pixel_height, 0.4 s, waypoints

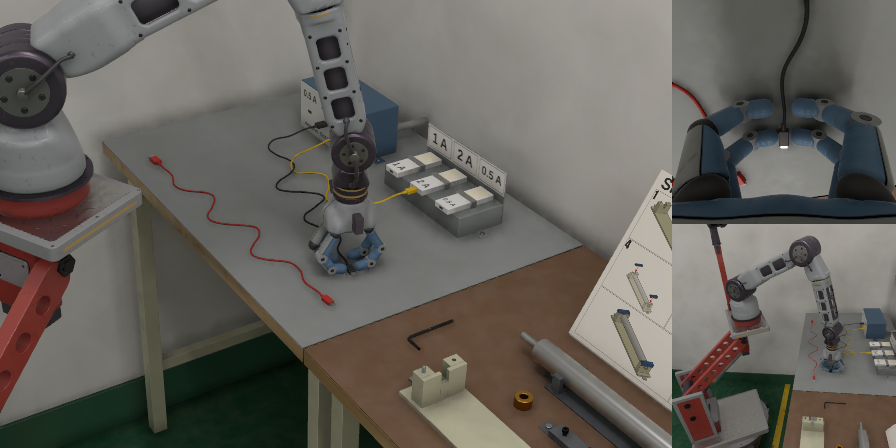R 42 1100 1652, -1 100 4, 94 0 33, 17, tips 18 -18 130, 18 16 129, -18 15 128, -18 -15 128. Base. Camera 1096, 1 52 85, 100 -2 0

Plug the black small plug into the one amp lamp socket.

R345266000500500500494t500506501i500497501m500498502r500502502 B500500500
